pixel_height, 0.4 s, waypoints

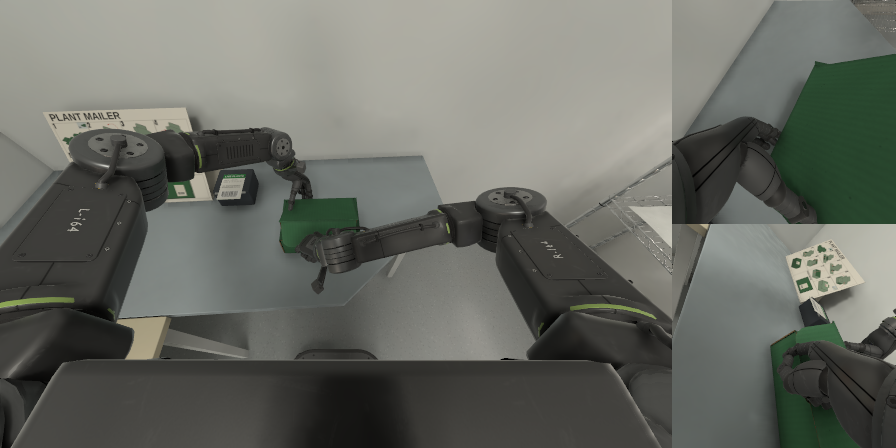R -57 562 264, 10 99 11, -79 1 61, 0, tips 27 65 79, 25 92 102, 4 33 54, -8 32 49, -19 32 46. L -109 539 440, -6 85 -52, -44 -49 -75, 81, tips 13 12 103, 17 -93 103, 3 -90 105, -11 -90 102, -23 -87 86. Base. Head 0 56. Camera 637, 0 83 56, 100 0 0

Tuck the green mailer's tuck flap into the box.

R315246094508469493500t500500500i497503499m500500501r500500500l501499501 L300200102490506506494t500499500i502510504m500500500r500500500l499500499 B500500500
